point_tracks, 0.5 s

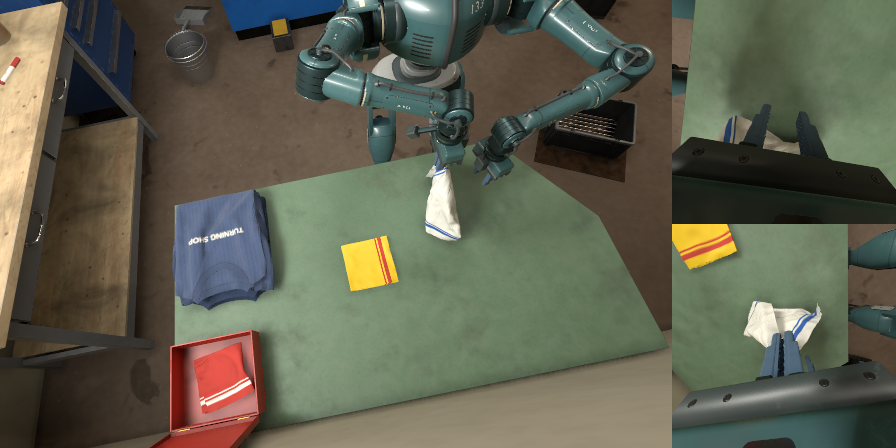R 273 -158 905, 9 39 92, -15 -90 40, 4. L 438 -144 1030, 9 38 92, 40 83 -38, 35. Base. Camera 1843, -8 -38 -92
0: (448.1, 134.3, 0.795)
1: (439.6, 166.7, 0.900)
2: (437.2, 159.2, 0.910)
10: (494.6, 151.9, 0.920)
11: (486.2, 182.2, 1.020)
12: (475.8, 167.8, 1.041)
base: (0.000, 0.000, 0.000)

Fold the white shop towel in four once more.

0: (454.2, 121.6, 0.762)
1: (444.7, 157.0, 0.867)
2: (441.8, 148.5, 0.877)
10: (494.5, 151.9, 0.920)
11: (486.2, 182.2, 1.020)
12: (475.8, 167.8, 1.041)
